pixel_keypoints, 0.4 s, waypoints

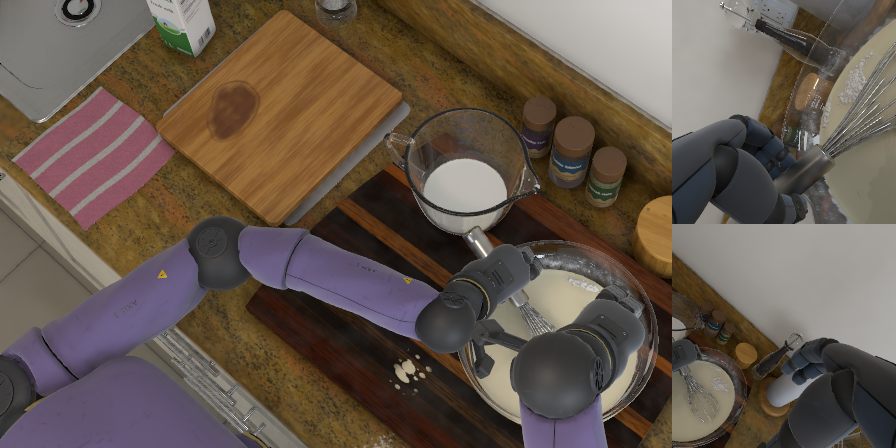R 250 125 1112, 8 44 89, 68 -68 27, 83, tips 17 -11 104, 26 92 107, 7 92 107. L 220 67 1480, 1 -3 100, -82 57 3, 22, tips 17 -21 105, 26 -58 106, 7 -58 106. Camera 1514, -9 -44 -89

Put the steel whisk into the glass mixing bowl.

R765618500717741500781632500 L676587502655584501672567502t500498500i500501500m500501499
